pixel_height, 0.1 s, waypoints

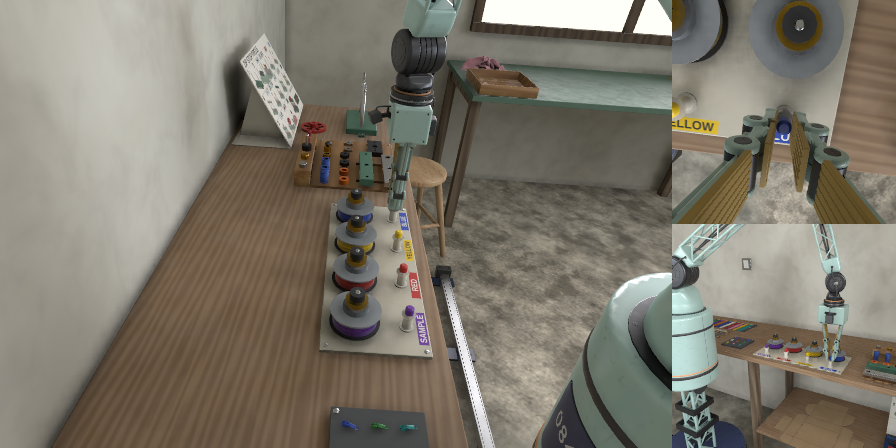R 176 538 951, 0 100 0, 4 0 100, 15. Base. Camera 610, 3 55 84, 100 -6 0

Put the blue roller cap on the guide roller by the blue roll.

R394198068501500500493 B500500500
